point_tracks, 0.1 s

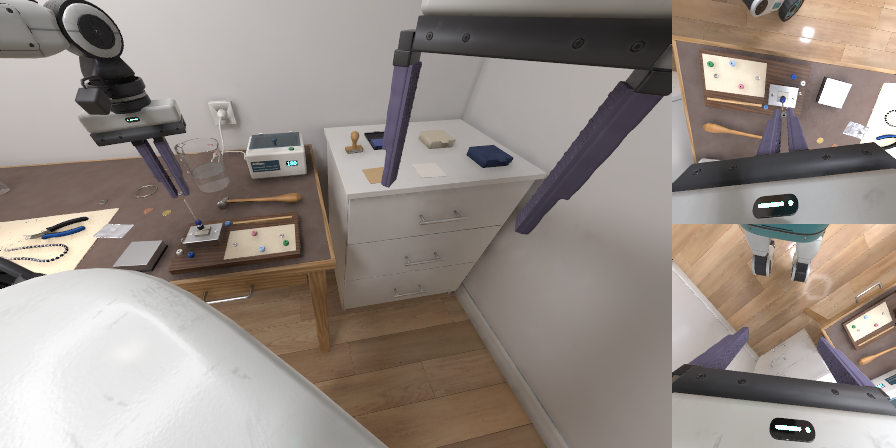R 123 -33 238, 0 72 69, -83 -39 40, 128. L -338 -74 481, 0 72 70, -90 31 -32, 11. Camera 450, 0 -72 -69
0: (512.6, 50.6, 0.155)
1: (532.9, 218.3, 0.209)
2: (386.2, 171.7, 0.268)
10: (144.7, 132.7, 0.397)
11: (169.4, 190.4, 0.476)
12: (185.6, 186.7, 0.486)

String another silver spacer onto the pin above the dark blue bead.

0: (512.3, 50.8, 0.155)
1: (532.5, 218.2, 0.209)
2: (386.1, 171.6, 0.268)
10: (146.3, 133.5, 0.396)
11: (171.8, 191.3, 0.474)
12: (185.9, 188.0, 0.483)
